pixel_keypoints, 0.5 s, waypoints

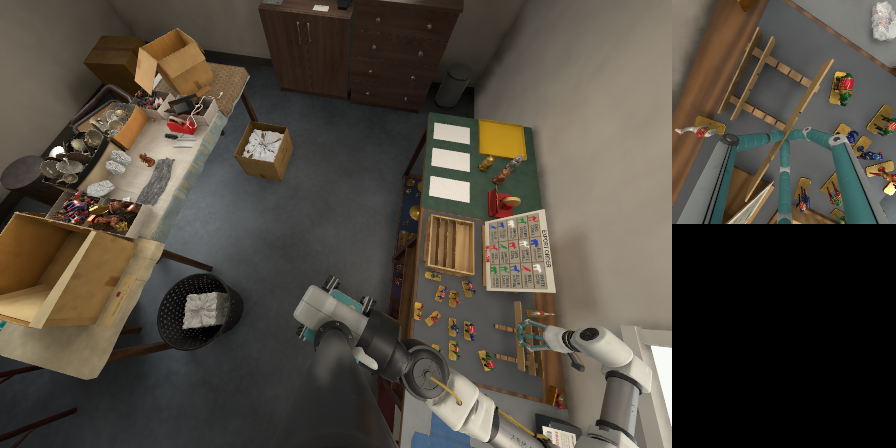R 743 442 894, 1 37 93, -98 -19 9, 3, tips 0 -5 199, 7 6 199, -7 6 199. Base. Head 30 69. Camera 1134, -1 -37 -93

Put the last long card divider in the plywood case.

R675597573656601564653600563t500512495i495492497m505492497 B500500500
